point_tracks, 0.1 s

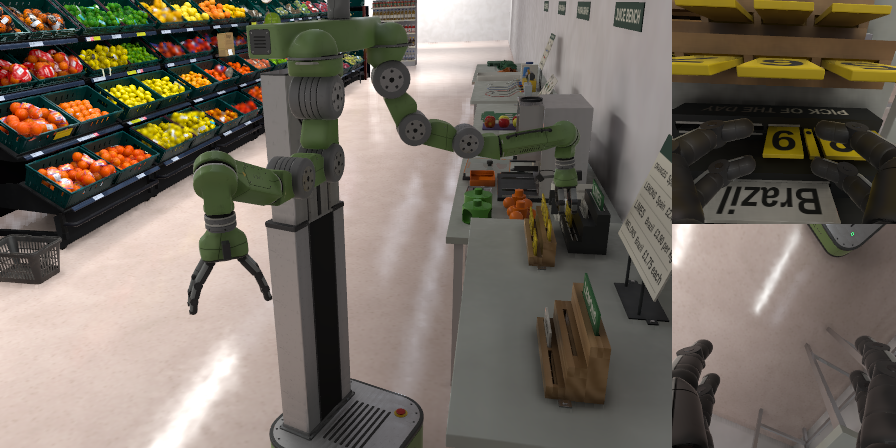R -213 147 1193, 4 94 34, 95 -15 28, 126, tips 18 -74 147, 18 74 147, -18 74 147, -18 -74 147. L 747 -40 1934, 14 94 32, 23 -34 91, 50, tips 18 33 132, 18 -33 132, -18 -33 132, -18 33 132. Base. Camera 1601, -4 -94 -34
0: (222.1, 240.8, 1.152)
1: (191.5, 303.1, 1.173)
2: (264.4, 290.0, 1.213)
3: (0.018, -0.074, 0.147)
4: (0.018, 0.074, 0.147)
5: (-0.018, 0.074, 0.147)
6: (-0.018, -0.074, 0.147)
10: (564.4, 175.0, 1.896)
11: (563.8, 207.2, 1.966)
12: (566.3, 214.1, 1.902)
13: (0.018, 0.033, 0.132)
14: (0.018, -0.033, 0.132)
15: (-0.018, -0.033, 0.132)
16: (-0.018, 0.033, 0.132)
base: (0.000, 0.000, 0.000)

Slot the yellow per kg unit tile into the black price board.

0: (222.0, 240.8, 1.152)
1: (191.5, 303.1, 1.173)
2: (264.3, 290.0, 1.213)
10: (565.2, 169.3, 1.884)
11: (564.4, 201.3, 1.959)
12: (567.4, 209.3, 1.884)
13: (0.018, 0.038, 0.140)
14: (0.018, -0.039, 0.140)
15: (-0.018, -0.038, 0.139)
16: (-0.018, 0.039, 0.140)
